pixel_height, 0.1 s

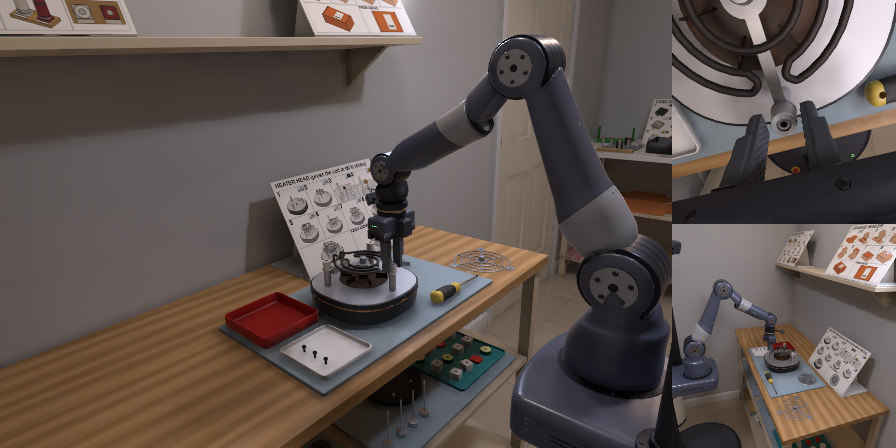R 106 434 1007, 0 100 1, 71 -1 70, 29. Base. Camera 571, -2 31 95, 100 5 0

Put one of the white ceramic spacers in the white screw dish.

R392263137500500500471 B500500500
